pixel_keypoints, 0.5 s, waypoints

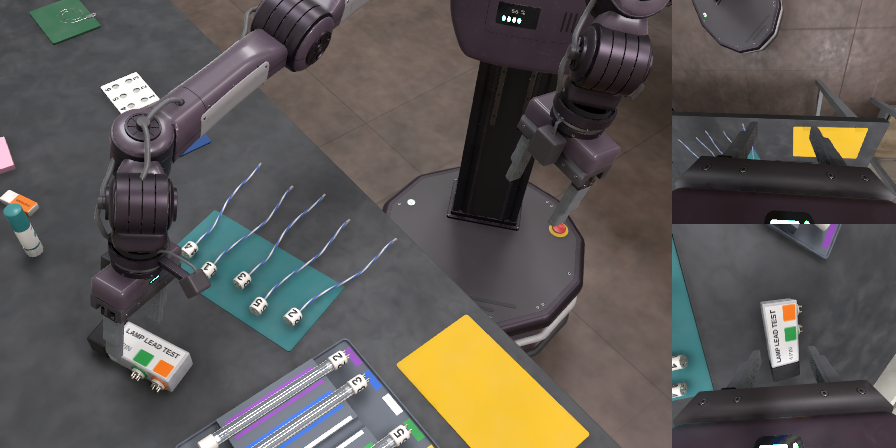R -258 136 917, -21 76 62, -46 48 -75, 66. L 257 -39 910, -16 65 74, 51 70 -50, 74. Camera 852, 0 -63 -78

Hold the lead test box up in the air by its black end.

R310577526326639527284700531 L737347500
